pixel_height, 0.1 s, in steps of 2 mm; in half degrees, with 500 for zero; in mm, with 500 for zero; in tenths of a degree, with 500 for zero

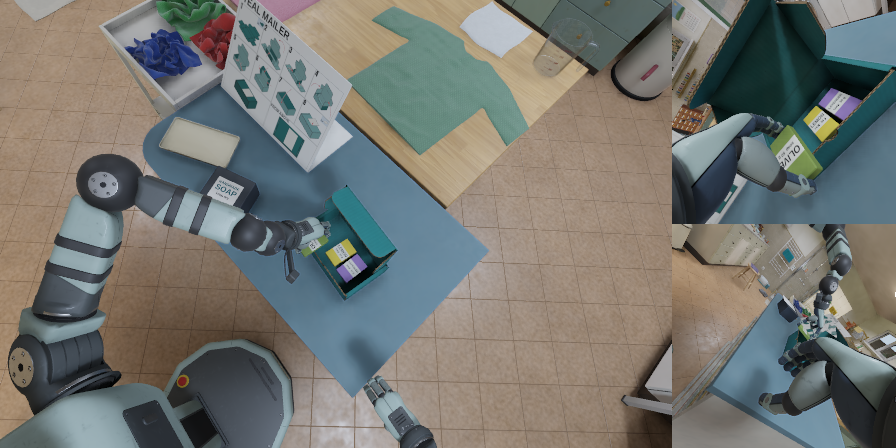R 135 829 -103, -13 97 20, -54 -24 81, 45, tips 13 11 104, 17 69 105, 4 68 105, -10 69 102. L -11 850 252, 0 100 0, -82 0 -58, 70, tips 13 1 105, 20 -81 105, 5 -81 105, -9 -36 47. Base. Camera 1814, 5 94 33, 100 -6 0

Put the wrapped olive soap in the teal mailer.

R375399493500500500499t500500500i500500500m500501500r500500500 L322234479500500500485t500487501i500507501m500506500r500500501 B500500500
